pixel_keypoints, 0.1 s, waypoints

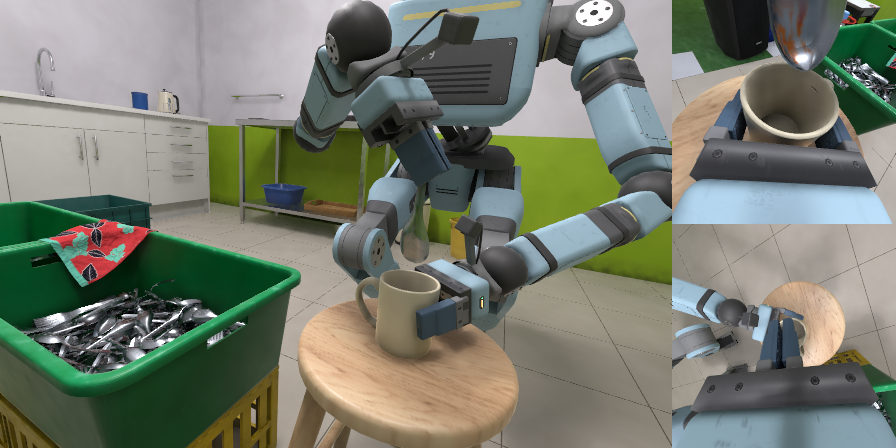R 106 -63 368, 46 89 -7, -65 29 -71, 3. L 96 113 443, -91 23 -34, -39 -23 89, 77. Camera 710, 6 -97 -23

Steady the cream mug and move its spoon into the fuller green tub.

R543276501596408494588412503 L635582499552601492588646512
